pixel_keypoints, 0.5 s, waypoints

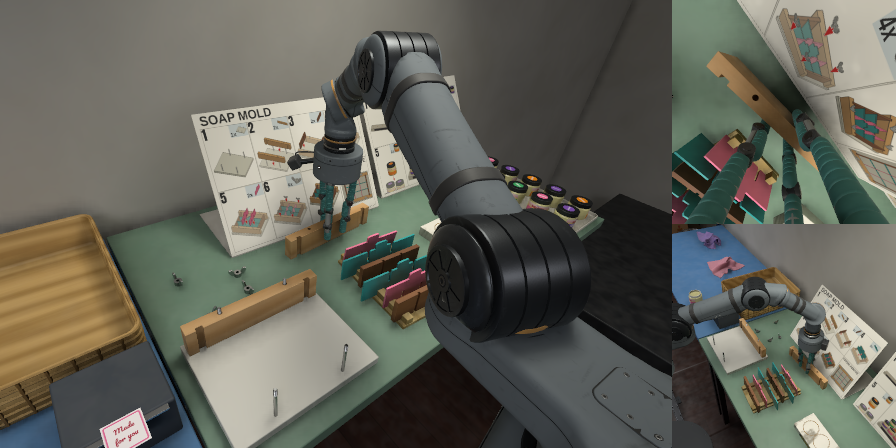R -11 8 877, -8 82 57, -68 -47 57, 38. Base. Camera 539, 8 -82 -57

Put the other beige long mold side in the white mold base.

R499436500497507513491501488
